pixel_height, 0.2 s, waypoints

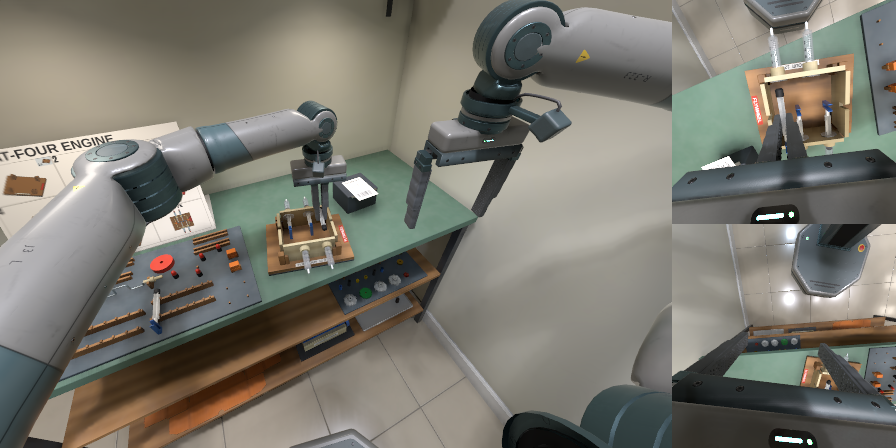R 201 304 349, 0 100 0, -97 0 -23, 128. L -43 467 535, 0 100 0, -97 0 -22, 8. Base. Head -13 43. Camera 577, 0 69 73, 100 0 0

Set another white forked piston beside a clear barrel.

R445213273500500500500 L320219089500500500492 B500500500
